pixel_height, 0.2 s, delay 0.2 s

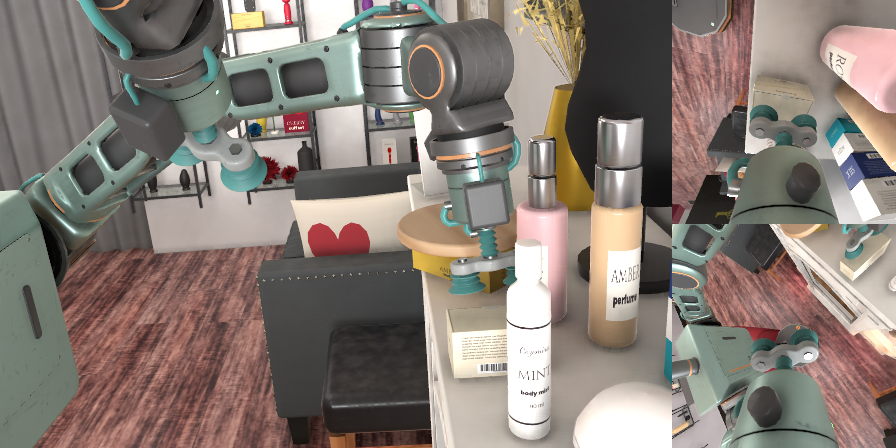R -96 117 485, 3 78 62, 83 33 -46, 40. L 113 271 565, 10 98 -16, 99 -11 -5, 40. Camera 347, -3 34 94, 100 10 0

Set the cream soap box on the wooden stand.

R216159230 L495295065505499504460
